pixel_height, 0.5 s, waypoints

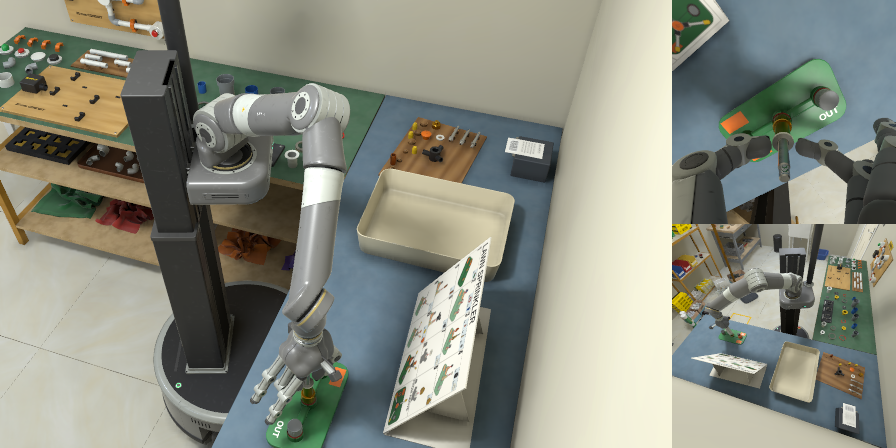R -68 1312 806, -4 100 -1, -80 -4 -60, 28, tips 0 -27 158, 30 116 163, 0 24 160, -30 115 164. Base. Camera 1413, 0 71 70, 100 0 0

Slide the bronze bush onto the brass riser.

R306370147500500500501t500499500i500508494m500500500r500509493 B500500500
